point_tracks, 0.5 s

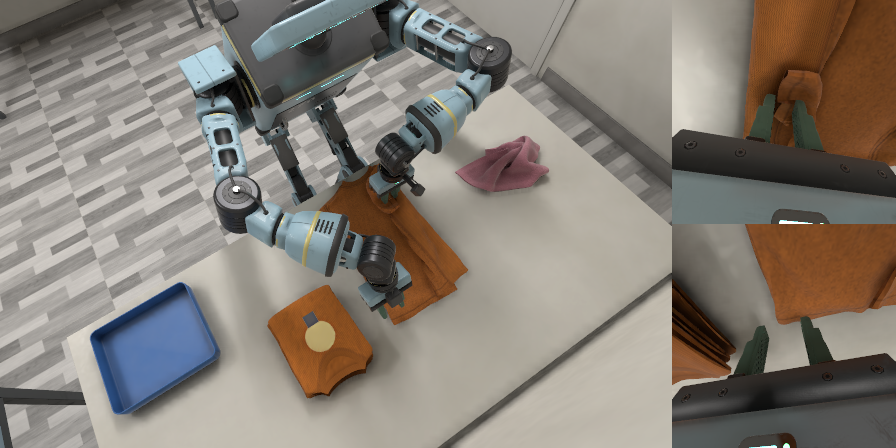R 134 201 943, 25 64 73, 84 -51 16, 40. L 151 -79 1105, 6 43 90, -85 49 -17, 23. Base. Camera 999, -7 -43 -90
0: (382.7, 279.9, 0.856)
1: (380.4, 313.3, 0.938)
2: (400.8, 299.8, 0.948)
10: (391.3, 172.1, 0.997)
11: (382.2, 198.8, 1.101)
12: (394.6, 191.5, 1.109)
base: (0.000, 0.000, 0.000)

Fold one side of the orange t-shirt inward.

10: (393.4, 170.9, 0.997)
11: (385.7, 196.5, 1.103)
12: (394.7, 191.3, 1.109)
